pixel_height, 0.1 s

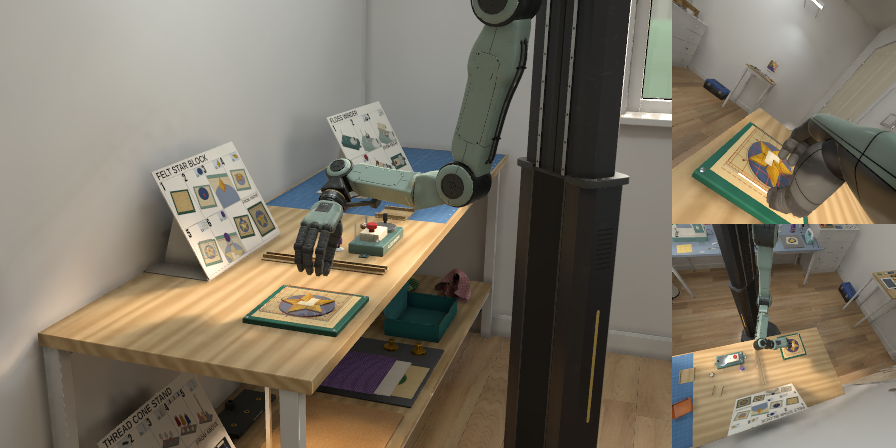R -34 668 1875, -12 94 -32, -33 -34 -88, 46, tips 19 24 149, 28 89 150, 5 89 150, -16 90 146. Base. Camera 746, 0 29 96, 100 0 0

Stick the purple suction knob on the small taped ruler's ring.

R321262087504501502505t500497500i500502500m500502500r500503500 B500500500
